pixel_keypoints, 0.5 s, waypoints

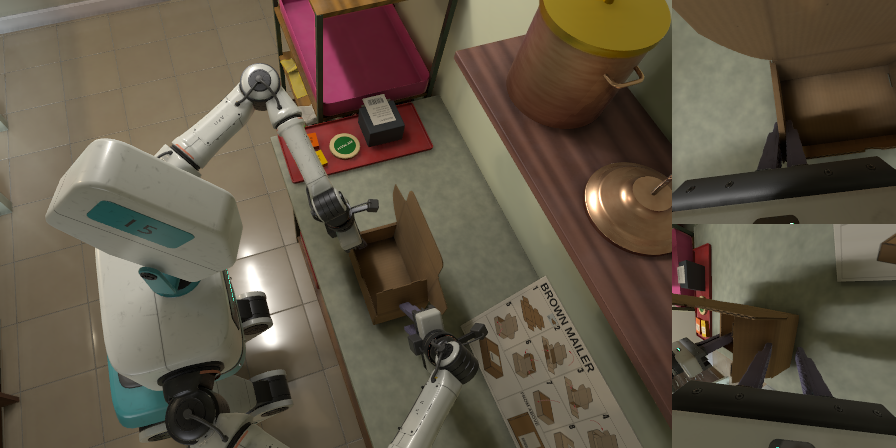R 168 219 1163, -20 -13 97, 23 96 18, 44. L 65 47 1319, 31 34 89, 30 85 -43, 8. Base. Camera 1215, 2 -45 -89

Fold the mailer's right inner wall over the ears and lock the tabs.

R575636529559601532566639525 L510502500525530501523520499
